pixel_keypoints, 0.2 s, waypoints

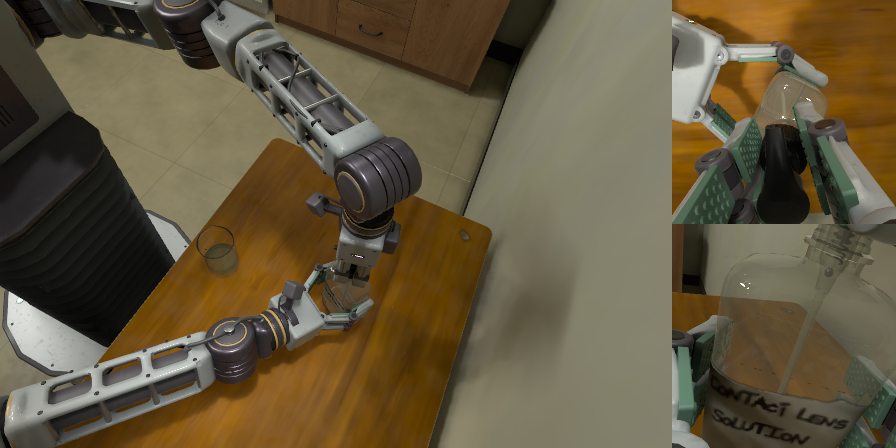R 22 120 728, 78 -31 55, 56 73 -38, 80. L 27 69 636, -8 52 85, 21 -83 52, 26. Camera 1524, 8 -51 -85

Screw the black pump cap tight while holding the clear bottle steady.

R457640505496569504525630508 L527507505522549500509576508
